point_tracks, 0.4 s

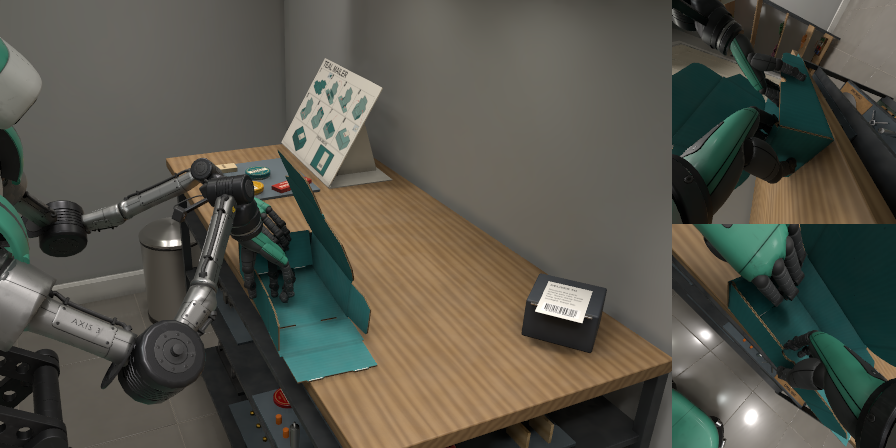R -155 128 1244, -25 94 22, 76 4 65, 41, tips 16 51 122, 21 103 125, 4 111 123, -13 102 121, -28 102 104. L -131 62 1372, 57 75 32, -37 -11 92, 30, tips 15 -24 123, 21 -70 125, 4 -69 124, -12 -67 121, -27 -69 109. Base. Camera 1452, 1 -91 -42
0: (266.0, 231.2, 1.217)
1: (237.5, 292.4, 1.224)
2: (265.0, 291.6, 1.264)
3: (0.016, 0.051, 0.122)
4: (0.021, 0.103, 0.125)
5: (0.004, 0.111, 0.123)
6: (-0.013, 0.102, 0.121)
7: (-0.028, 0.102, 0.104)
10: (234.6, 208.6, 1.333)
11: (267.6, 251.3, 1.395)
12: (274.6, 254.9, 1.349)
13: (0.015, -0.024, 0.123)
14: (0.021, -0.070, 0.125)
15: (0.004, -0.069, 0.124)
16: (-0.012, -0.067, 0.121)
17: (-0.027, -0.069, 0.109)
base: (0.000, 0.000, 0.000)

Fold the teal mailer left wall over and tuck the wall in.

0: (268.5, 235.2, 1.222)
1: (241.5, 295.5, 1.231)
2: (262.0, 295.7, 1.261)
3: (0.019, 0.067, 0.114)
4: (0.021, 0.102, 0.126)
5: (0.004, 0.104, 0.126)
10: (237.9, 209.6, 1.338)
11: (270.9, 253.4, 1.392)
12: (275.4, 256.0, 1.362)
13: (0.017, -0.040, 0.120)
14: (0.020, -0.062, 0.123)
15: (0.004, -0.066, 0.124)
